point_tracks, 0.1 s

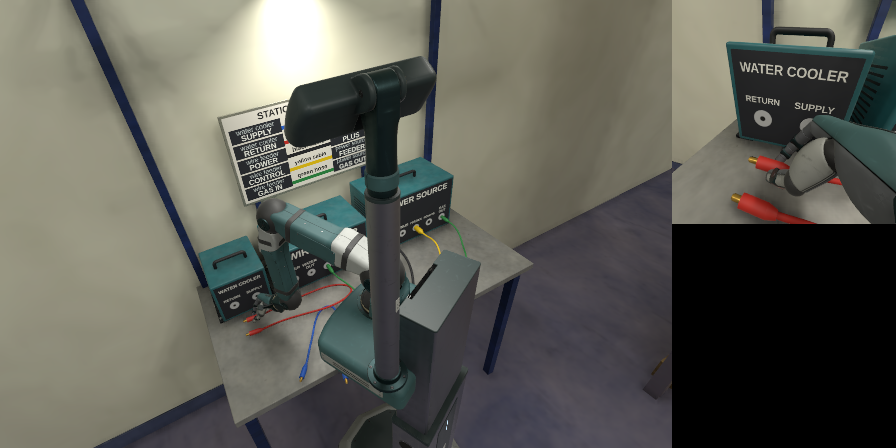R -310 353 1391, -49 79 36, -36 -56 74, 4, tips 18 32 124, 17 59 126, 7 44 65. Base. Camera 1977, -10 -80 -59
0: (267.5, 292.6, 1.349)
1: (254.7, 317.7, 1.382)
2: (253.5, 313.0, 1.400)
3: (0.018, 0.032, 0.124)
4: (0.017, 0.059, 0.126)
5: (0.007, 0.044, 0.065)
base: (0.000, 0.000, 0.000)

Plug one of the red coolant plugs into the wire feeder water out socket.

0: (267.9, 289.4, 1.339)
1: (254.9, 314.2, 1.375)
2: (253.9, 310.3, 1.390)
3: (0.017, 0.049, 0.119)
4: (0.019, 0.042, 0.120)
5: (0.007, 0.045, 0.063)
